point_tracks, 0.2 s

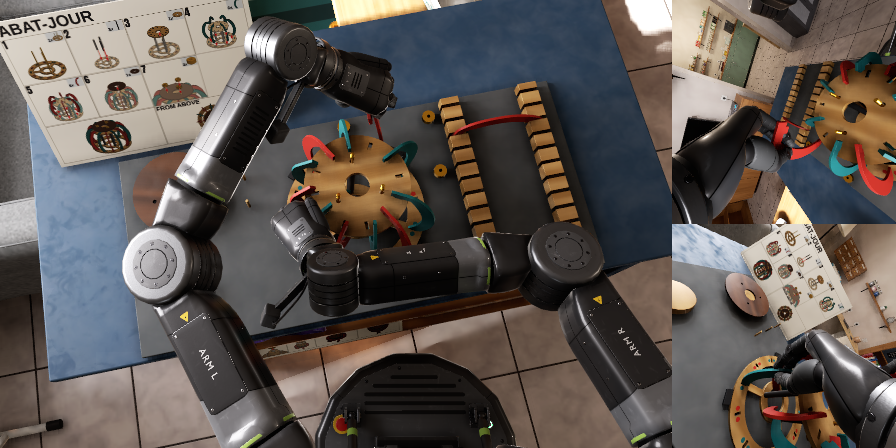R -56 18 1045, 12 7 99, -62 -77 13, 0, tips 15 40 125, 24 54 126, 6 55 125, -10 42 56, -22 41 51. L 48 -186 982, 11 -6 99, -95 -30 9, 0, tips 15 -42 123, 24 -51 125, 5 -54 125, -10 -43 56, -22 -42 51. Base. Camera 1165, -1 -27 -96
0: (286.3, 229.6, 0.926)
1: (304.2, 238.7, 1.043)
2: (296.7, 229.2, 1.046)
3: (0.015, 0.040, 0.125)
4: (0.024, 0.054, 0.126)
5: (0.006, 0.055, 0.125)
6: (-0.010, 0.042, 0.056)
7: (-0.022, 0.041, 0.051)
10: (360.2, 91.3, 0.863)
11: (359.8, 100.5, 0.983)
12: (372.2, 104.2, 0.981)
13: (0.015, -0.042, 0.123)
14: (0.024, -0.051, 0.125)
15: (0.005, -0.054, 0.125)
16: (-0.010, -0.043, 0.056)
17: (-0.022, -0.042, 0.051)
base: (0.000, 0.000, 0.000)

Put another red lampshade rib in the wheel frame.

0: (286.4, 230.1, 0.927)
1: (304.2, 239.0, 1.045)
2: (296.8, 229.6, 1.048)
3: (0.017, 0.058, 0.117)
4: (0.022, 0.045, 0.122)
5: (0.005, 0.047, 0.122)
6: (-0.011, 0.042, 0.056)
7: (-0.021, 0.041, 0.051)
10: (359.9, 91.3, 0.863)
11: (359.6, 100.5, 0.983)
12: (371.9, 104.2, 0.981)
13: (0.014, -0.055, 0.117)
14: (0.023, -0.049, 0.124)
15: (0.005, -0.044, 0.120)
17: (-0.021, -0.041, 0.052)
